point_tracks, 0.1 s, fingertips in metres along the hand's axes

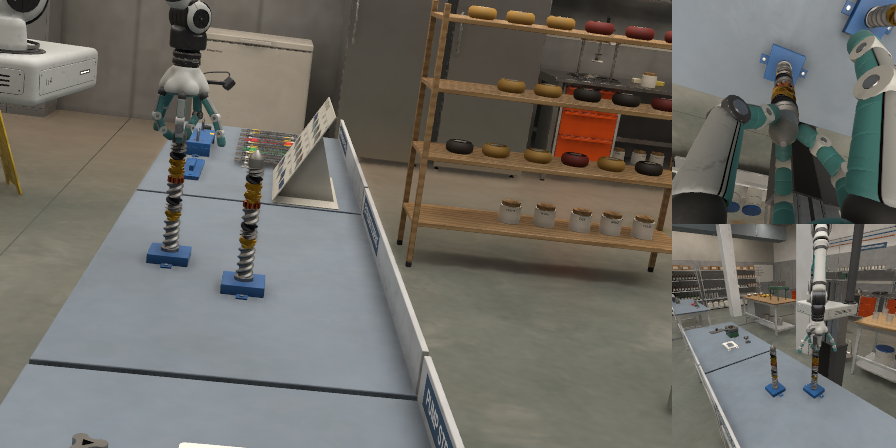R -335 -192 2124, -13 96 26, -52 16 -84, 25, tips 0 -20 146, 89 -29 145, 12 16 146, -13 17 145, -89 -29 145. Base. Camera 677, 13 -96 -25
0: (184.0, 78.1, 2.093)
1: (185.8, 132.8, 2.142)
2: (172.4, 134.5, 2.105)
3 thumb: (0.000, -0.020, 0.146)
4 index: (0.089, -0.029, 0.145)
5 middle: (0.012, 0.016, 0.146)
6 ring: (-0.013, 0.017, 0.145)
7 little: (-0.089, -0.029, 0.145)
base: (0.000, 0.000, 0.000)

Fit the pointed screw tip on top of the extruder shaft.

0: (184.1, 79.0, 2.093)
1: (185.6, 133.6, 2.143)
2: (172.9, 135.5, 2.104)
3 thumb: (0.000, -0.019, 0.145)
5 middle: (0.012, 0.016, 0.145)
6 ring: (-0.013, 0.018, 0.144)
7 little: (-0.090, -0.029, 0.145)
